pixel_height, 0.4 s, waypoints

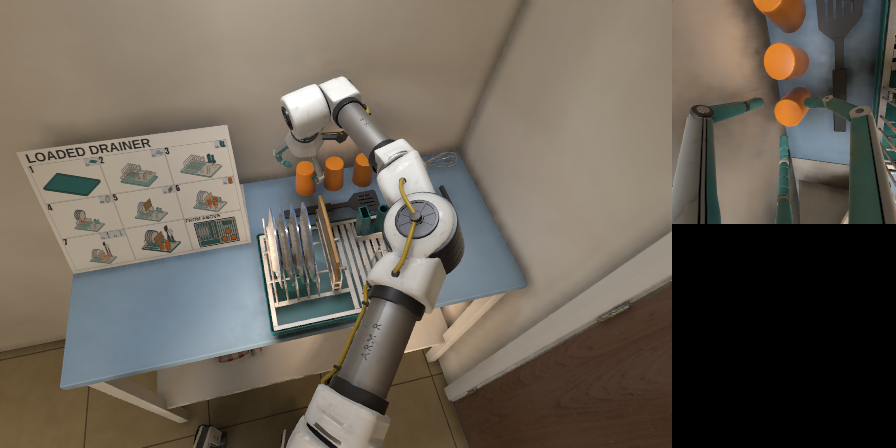R -42 798 690, -2 93 36, -45 31 -84, 70, tips 0 -41 200, 36 21 200, -36 21 199. Base. Camera 899, 4 84 54, 100 -5 0

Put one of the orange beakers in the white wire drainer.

R305171069500500500501t500500500i500500500m500500500 B500500500
